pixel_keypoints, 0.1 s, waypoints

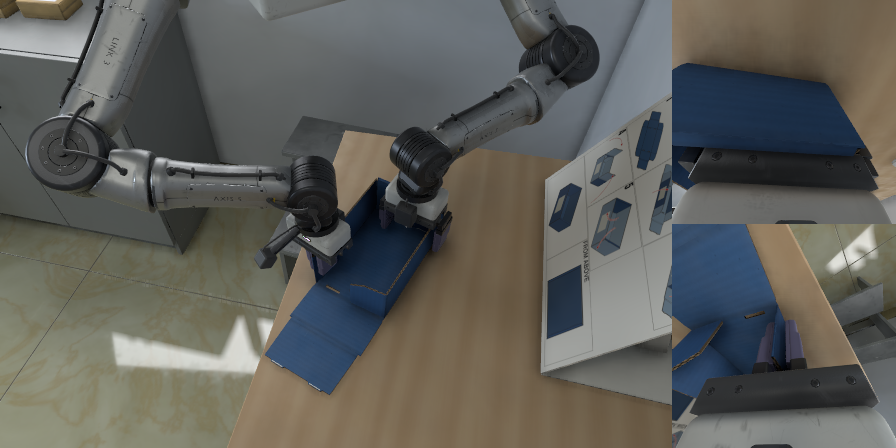R -21 63 863, 8 66 75, -76 -45 48, 8. L 141 9 919, 5 65 75, 83 39 -40, 94. Camera 733, -4 -65 -76

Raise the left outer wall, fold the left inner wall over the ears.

R478486501489561502480553498 L580432495603521498548483497
